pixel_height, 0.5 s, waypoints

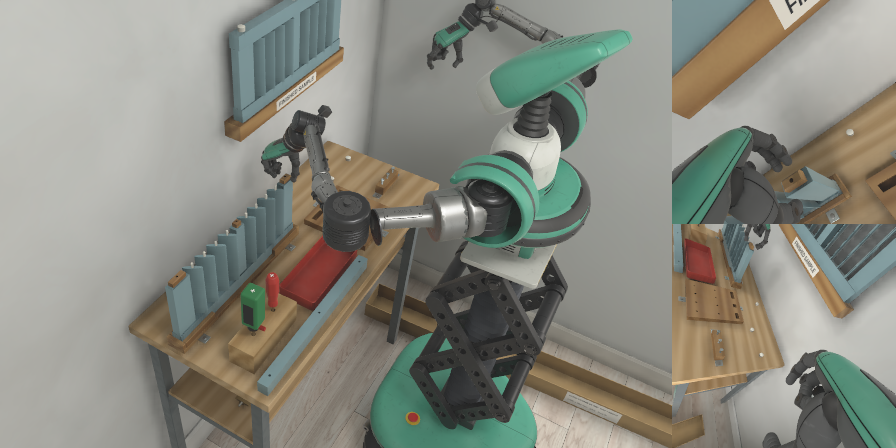R 389 975 1802, 0 100 1, -97 0 -26, 41, tips 16 9 116, 15 85 118, 6 43 74, -9 40 66, -21 39 59. L -74 1060 1338, 11 99 -3, 85 -11 -52, 40, tips 15 -19 124, 24 -74 125, 6 -75 125, -10 -40 67, -22 -39 60. Base. Camera 1291, 4 68 74, 100 -6 0

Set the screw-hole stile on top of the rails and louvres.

R442066317500500500499t500500500m500500500r500500500l500500500 L288184250497500504502t500501500i500499500m500499500r500500500l500500500 B500500500
